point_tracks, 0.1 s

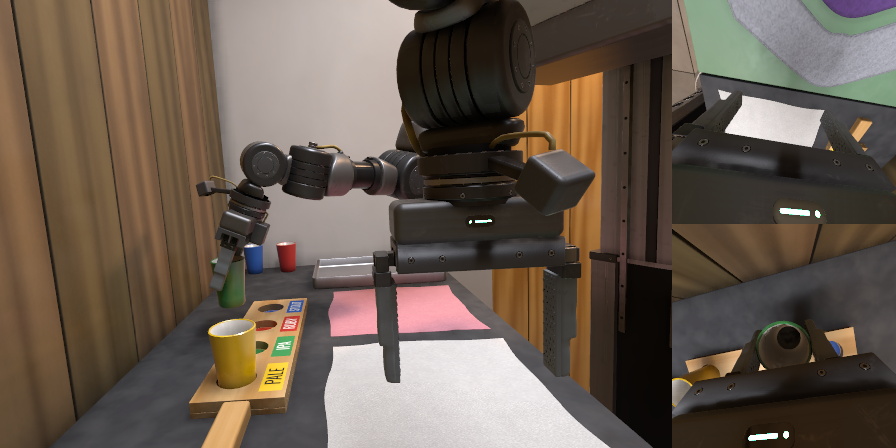R -195 92 687, -35 93 12, 1 -12 99, 56. L 103 101 297, 6 99 12, -100 6 5, 110. Base. Camera 266, -7 -99 -12
0: (244.8, 211.5, 0.673)
1: (215.7, 282.1, 0.649)
2: (228.4, 270.8, 0.725)
10: (468.2, 197.6, 0.283)
11: (385.0, 361.2, 0.300)
12: (561.3, 354.0, 0.294)
base: (0.000, 0.000, 0.000)

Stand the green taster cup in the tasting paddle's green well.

0: (253.9, 214.7, 0.621)
1: (223.5, 290.9, 0.601)
2: (235.0, 279.2, 0.668)
10: (468.6, 197.4, 0.283)
11: (385.3, 361.0, 0.300)
12: (561.5, 353.9, 0.294)
base: (0.000, 0.000, 0.001)
